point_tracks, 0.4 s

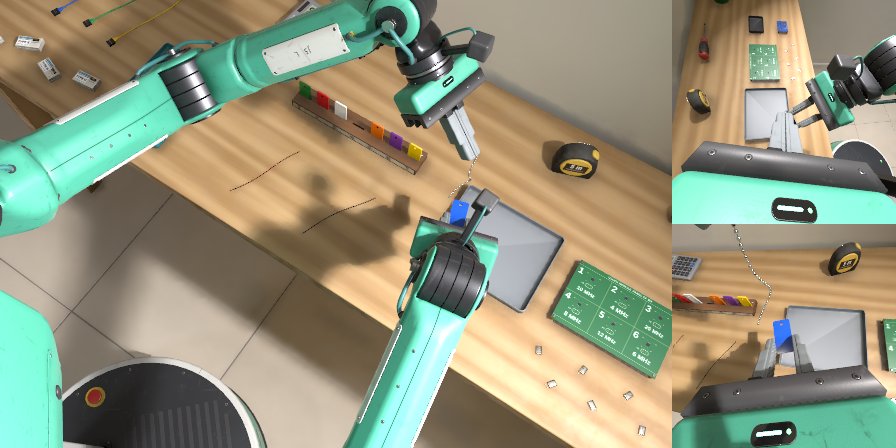R 184 0 911, 22 -33 92, 95 29 -12, 24. L 180 -102 816, 48 76 44, -74 62 -27, 0. Camera 975, 0 -39 -92
0: (452.0, 252.6, 0.801)
1: (441.3, 218.6, 0.914)
2: (469.3, 226.8, 0.908)
10: (430.8, 71.9, 0.763)
11: (461.9, 152.6, 0.813)
12: (471.8, 144.1, 0.818)

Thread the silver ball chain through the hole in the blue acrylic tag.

0: (451.8, 252.6, 0.801)
1: (448.8, 220.9, 0.912)
2: (461.7, 224.6, 0.910)
10: (442.5, 71.7, 0.743)
11: (461.9, 152.4, 0.810)
12: (472.7, 143.0, 0.816)
